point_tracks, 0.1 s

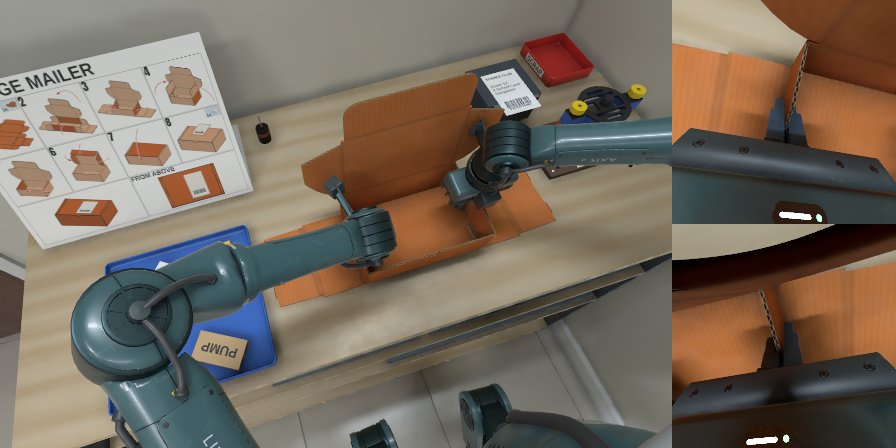R 241 -43 758, -1 31 95, 95 -29 10, 2. L 26 20 733, -9 3 100, 95 -29 10, 2. Base. Camera 678, -5 -47 -88
0: (482.9, 173.8, 0.643)
1: (454.8, 202.2, 0.756)
2: (465.4, 198.9, 0.759)
10: (359.0, 233.4, 0.614)
11: (354.6, 232.1, 0.734)
12: (343.3, 235.6, 0.732)
base: (0.000, 0.000, 0.000)

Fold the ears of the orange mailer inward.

0: (480.9, 177.0, 0.655)
1: (454.1, 204.6, 0.768)
2: (463.7, 201.6, 0.770)
10: (358.1, 237.8, 0.624)
11: (356.8, 234.3, 0.745)
12: (339.5, 239.6, 0.742)
